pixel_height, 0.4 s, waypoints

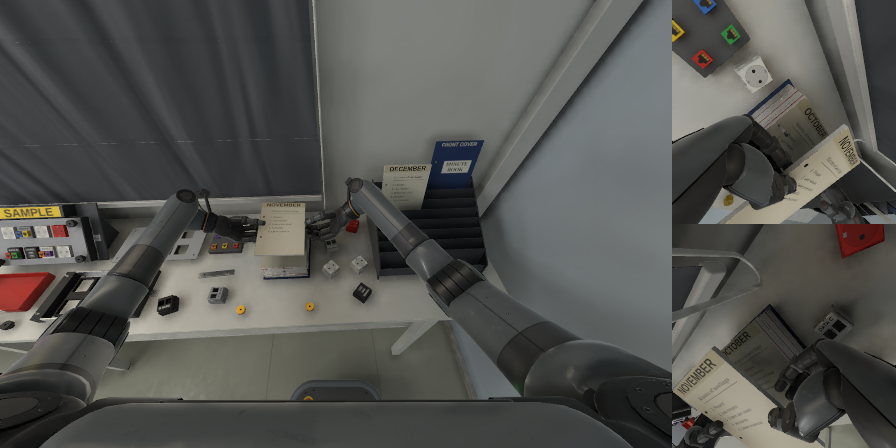R -87 578 469, -97 1 -23, 0 100 5, 19, tips 17 29 123, 25 65 124, 6 65 124, -14 64 121. L -243 569 466, 99 -6 9, -5 -99 -10, 0, tips 17 -38 123, 24 -55 124, 6 -54 124, -13 -54 121. Base. Head 0 50. Camera 722, 0 77 64, 100 0 0

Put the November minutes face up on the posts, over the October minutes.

R300226142502500502489t500506500i500495500m500493500r501491500 L261224153500500500500t506469484i499516492m500511494r500502499 B500500500
